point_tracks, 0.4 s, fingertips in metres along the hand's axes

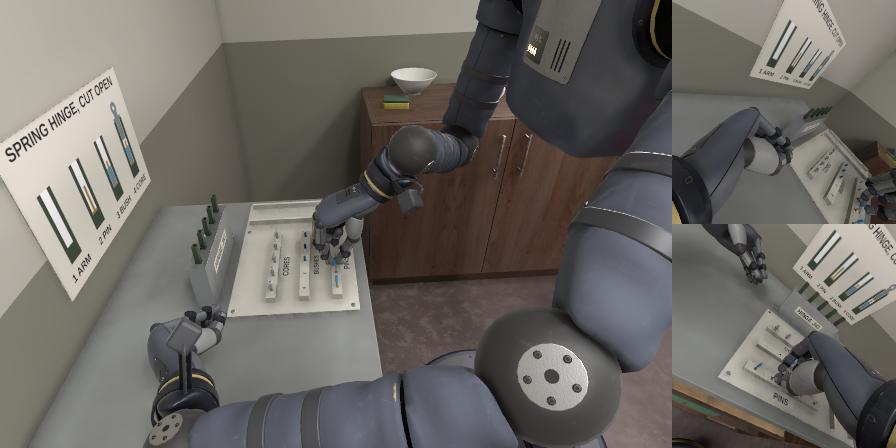R -1 57 704, -6 82 58, -100 -2 -7, 0, tips 15 40 124, 16 57 125, 6 44 72, -10 40 64, -22 39 58. L -170 127 577, 32 -24 91, 94 17 -29, 0, tips 14 -39 123, 21 -48 125, 4 -49 125, -12 -51 122, -28 -53 110. Base. Camera 499, -3 -81 -58
0: (338.7, 196.2, 0.635)
1: (340.2, 256.5, 0.704)
2: (328.4, 256.4, 0.703)
3 thumb: (0.015, 0.040, 0.124)
4 index: (0.016, 0.057, 0.125)
5 middle: (0.006, 0.044, 0.072)
6 ring: (-0.010, 0.040, 0.064)
7 little: (-0.022, 0.039, 0.058)
10: (149.7, 361.8, 0.467)
11: (219.0, 316.0, 0.574)
12: (206.7, 312.7, 0.580)
13 thumb: (0.014, -0.039, 0.123)
14 index: (0.021, -0.048, 0.125)
15 middle: (0.004, -0.049, 0.125)
16 ring: (-0.012, -0.051, 0.122)
17 little: (-0.028, -0.053, 0.110)
base: (0.000, 0.000, 0.000)

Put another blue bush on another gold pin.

0: (340.6, 196.2, 0.635)
1: (341.9, 256.5, 0.704)
2: (330.2, 256.3, 0.703)
3 thumb: (0.015, 0.042, 0.125)
4 index: (0.016, 0.055, 0.125)
7 little: (-0.021, 0.039, 0.058)
10: (149.9, 361.7, 0.467)
11: (219.1, 316.0, 0.574)
12: (206.8, 312.7, 0.580)
13 thumb: (0.014, -0.042, 0.123)
14 index: (0.022, -0.051, 0.125)
15 middle: (0.004, -0.049, 0.124)
17 little: (-0.027, -0.054, 0.110)
